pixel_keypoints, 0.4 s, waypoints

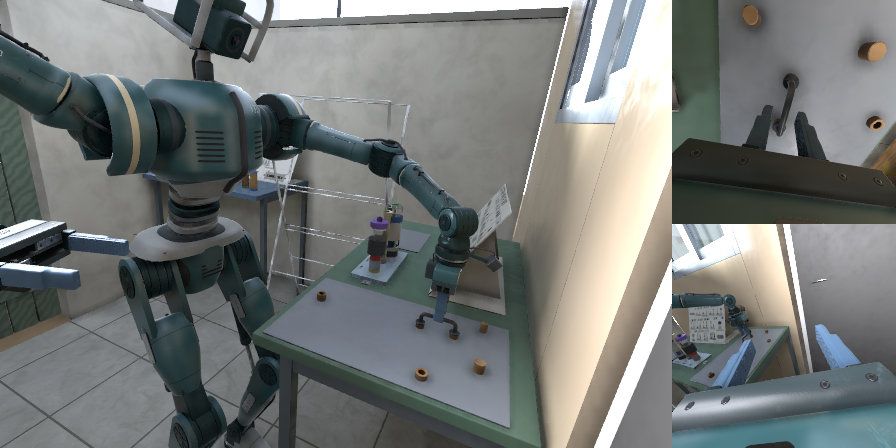R -290 45 414, 99 11 1, -2 32 -95, 80. L 230 194 758, -8 95 30, -43 23 -87, 30. Base. Camera 458, 7 -95 -31

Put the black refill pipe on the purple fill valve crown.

R161538499 L611562504601638521602632486 B500500500
